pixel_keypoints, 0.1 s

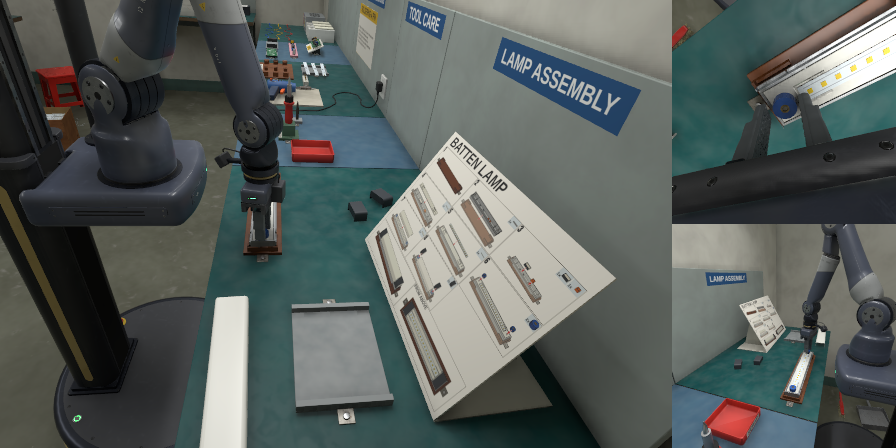R -152 10 798, -8 82 57, 11 -56 82, 32. Base. Camera 527, 9 -82 -57

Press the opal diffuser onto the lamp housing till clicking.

R424420490423508491430488491 B500500500
